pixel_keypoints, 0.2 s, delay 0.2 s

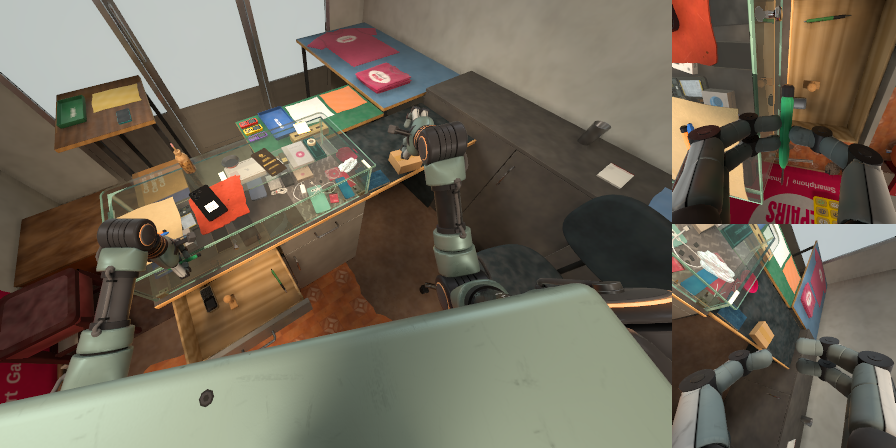R 205 -261 642, 1 -45 89, 19 -87 -45, 22, tips 0 -20 130, 12 19 131, -12 19 131. L -455 115 678, -11 39 91, 52 81 -28, 7, tips 0 14 128, 12 -10 130, -12 -10 130. Base. Camera 997, 0 -52 -85

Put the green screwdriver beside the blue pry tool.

R584370500568372497572353503t500500500i500500500m500501500 L287518482317537494315529487t500497499i500503499m500503499 B500500500
